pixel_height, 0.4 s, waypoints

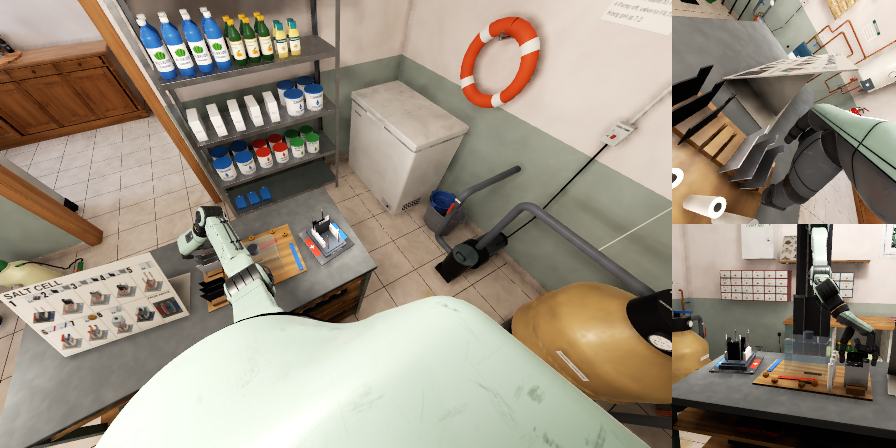R -550 826 443, -12 96 25, -90 0 -43, 56, tips 20 4 149, 19 107 150, 8 53 88, -13 49 78. Base. Camera 940, 0 82 58, 100 0 0

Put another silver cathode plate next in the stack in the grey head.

R205254089500500500503t500498499i500502499m500500502r500500502 B500500499
